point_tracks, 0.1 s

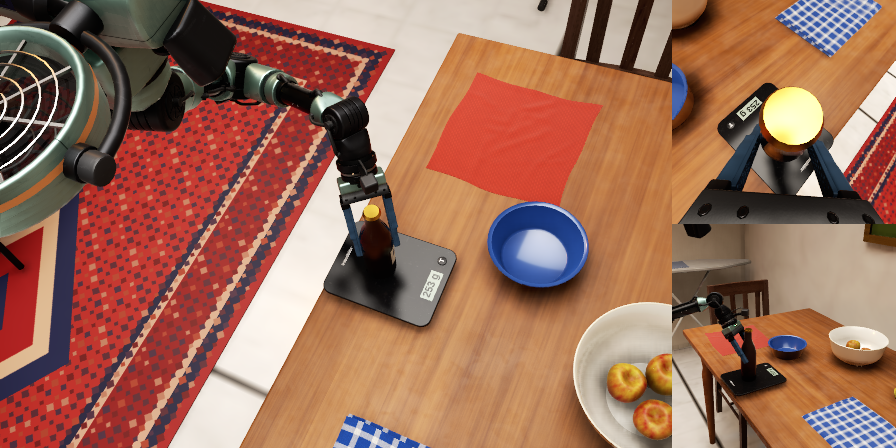R 74 36 1248, 24 87 43, -97 26 1, 58. Camera 1957, -14 -50 -85
0: (361.1, 183.5, 1.197)
1: (396.7, 237.3, 1.248)
2: (355.1, 248.5, 1.248)

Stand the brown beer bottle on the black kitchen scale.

0: (361.3, 184.2, 1.198)
1: (393.6, 238.7, 1.250)
2: (358.4, 248.2, 1.250)
